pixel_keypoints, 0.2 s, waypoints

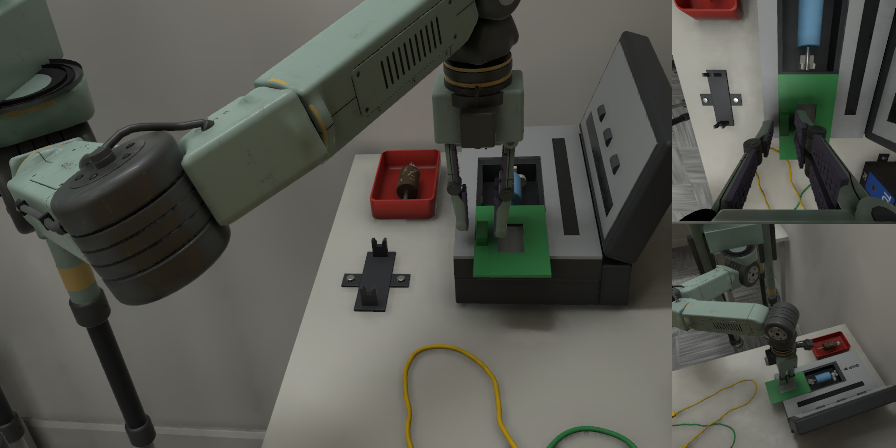R 153 -13 800, 12 84 54, 98 -1 -21, 27. Camera 544, -12 -83 -54

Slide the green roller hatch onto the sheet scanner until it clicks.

R641339507622493507666491507
